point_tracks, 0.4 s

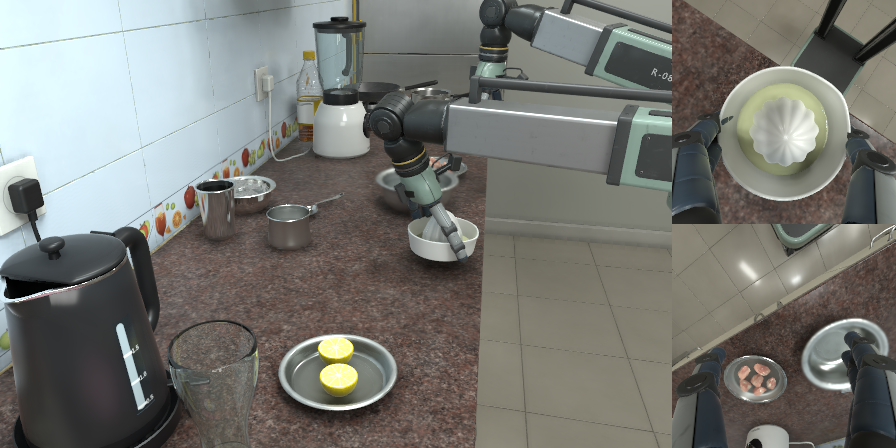R 326 -211 1244, -1 90 43, -66 31 -68, 126, tips 0 -75 146, 12 74 147, -12 74 147. L 188 23 1000, 41 79 47, 29 37 -88, 115, tips 0 70 146, 12 -62 147, -12 -62 147. Camera 1382, -2 -92 -40
0: (489.6, 72.5, 1.193)
1: (497.9, 121.6, 1.294)
2: (465.8, 134.4, 1.194)
3: (0.000, -0.075, 0.146)
4: (0.012, 0.074, 0.147)
5: (-0.012, 0.074, 0.147)
10: (418.1, 180.4, 0.944)
11: (459.1, 251.7, 0.941)
12: (424.5, 221.7, 1.060)
13: (0.000, 0.070, 0.146)
14: (0.012, -0.062, 0.147)
15: (-0.012, -0.062, 0.147)

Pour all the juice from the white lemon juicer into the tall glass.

0: (489.7, 72.5, 1.193)
1: (498.0, 121.6, 1.293)
2: (465.8, 134.4, 1.194)
10: (409.3, 183.4, 0.859)
11: (456.1, 253.3, 0.882)
12: (405.3, 228.5, 0.973)
13: (0.000, 0.048, 0.151)
14: (0.012, -0.042, 0.149)
15: (-0.012, -0.039, 0.149)
